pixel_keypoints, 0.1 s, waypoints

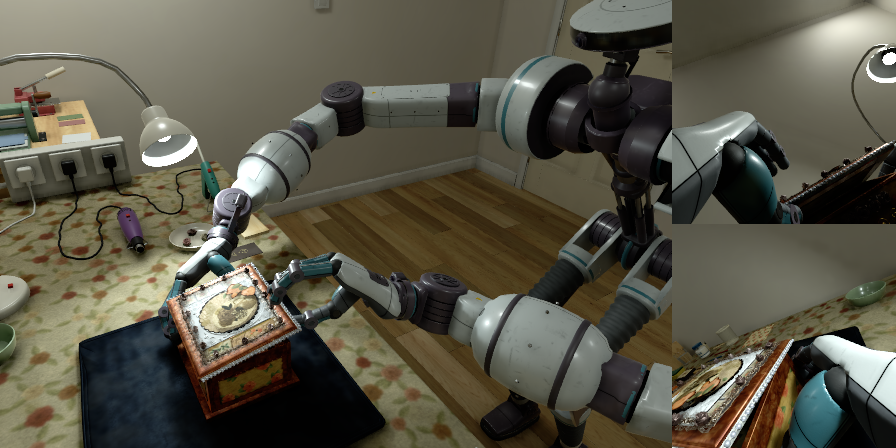R -221 175 884, 45 81 -38, -86 28 -43, 119, tips 22 -22 147, 30 137 149, 6 135 151. L -74 130 755, -90 43 -1, 36 76 54, 51, tips 22 -22 153, 30 -93 154, 6 -94 154. Camera 651, 2 -87 -49

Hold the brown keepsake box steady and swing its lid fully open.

R359558500416619500344660500t499505501i500492503m500498501 L495525448442609454417569454t499499500m500500500
